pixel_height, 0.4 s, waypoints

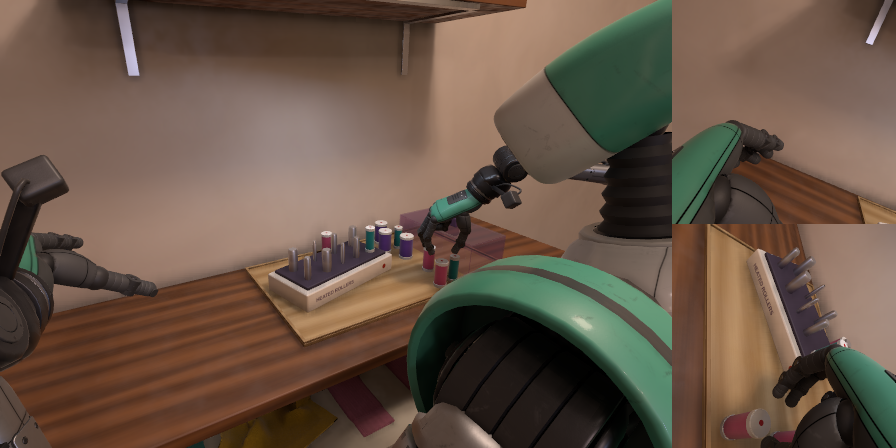R 232 349 780, 1 98 20, -99 -1 11, 35, tips 15 22 124, 24 72 125, 6 72 125, -10 41 65, -22 39 60. L -254 192 383, 26 48 84, 88 24 -41, 96, tips 15 12 123, 21 -106 124, 4 -106 125, -13 -107 122, -28 -104 102. Base. Camera 452, 0 35 94, 100 1 0

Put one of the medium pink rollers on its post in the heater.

R441262065500500500501t500500500m500501500r500500500l500500500 L105266260
